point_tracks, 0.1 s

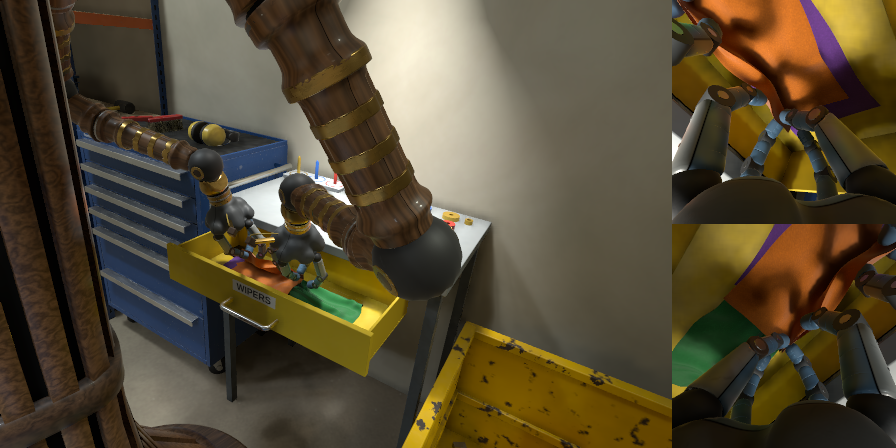R -103 133 1050, -8 71 70, 53 -56 64, 0, tips 0 -2 178, 45 0 179, 0 17 176, -45 0 179. L -256 82 1133, 22 80 56, -41 60 -69, 0, tips 0 5 176, 45 0 179, 0 -14 176, -45 0 179. Base. Camera 1342, 8 -91 -41
0: (296.3, 242.7, 0.967)
1: (293.4, 276.2, 1.044)
2: (297.9, 271.3, 1.057)
3: (0.000, -0.002, 0.178)
4: (0.045, 0.000, 0.179)
5: (0.000, 0.017, 0.176)
6: (-0.045, 0.000, 0.179)
10: (229.3, 218.0, 1.066)
11: (242.8, 254.4, 1.127)
12: (246.7, 249.8, 1.140)
13: (0.000, 0.005, 0.176)
14: (0.045, 0.000, 0.179)
15: (0.000, -0.014, 0.176)
16: (-0.045, 0.000, 0.179)
base: (0.000, 0.000, 0.000)

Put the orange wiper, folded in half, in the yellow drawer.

0: (296.3, 242.7, 0.966)
1: (293.4, 276.1, 1.044)
2: (297.9, 271.2, 1.056)
3: (0.000, -0.001, 0.176)
5: (0.000, 0.015, 0.175)
10: (229.3, 217.9, 1.066)
11: (242.7, 254.3, 1.126)
12: (246.7, 249.8, 1.140)
13: (0.000, -0.014, 0.162)
15: (0.000, 0.015, 0.155)
16: (-0.045, 0.000, 0.180)
